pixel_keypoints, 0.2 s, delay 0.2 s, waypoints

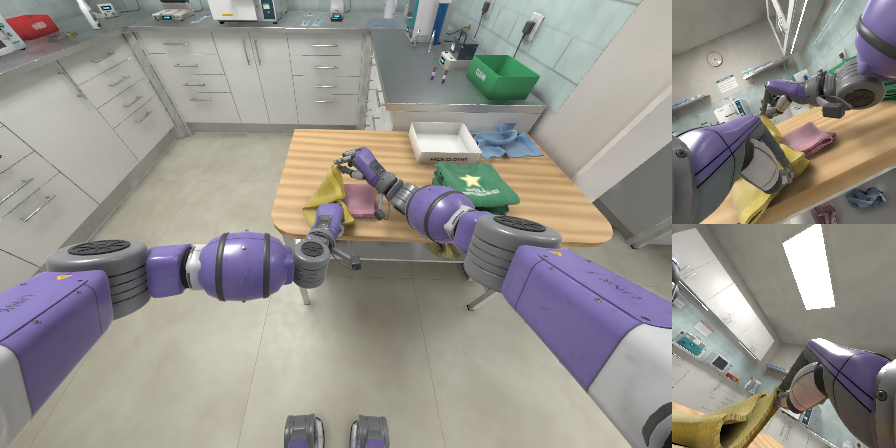R 9 -174 651, -70 -21 68, -32 -77 -56, 0, tips 15 38 125, 16 53 126, 6 45 63, -10 43 56. L 15 -1 616, 24 15 96, -2 99 -15, 0, tips 16 -40 122, 17 -57 124, 7 -45 62, -10 -43 56. Base. Head 0 52. Camera 1310, 0 -62 -78

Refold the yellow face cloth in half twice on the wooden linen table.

R535411499t500513495i502486495m500499501r500499500 L493488500504506498504492500t500493498i501510497m500500501r500501501 B500500500
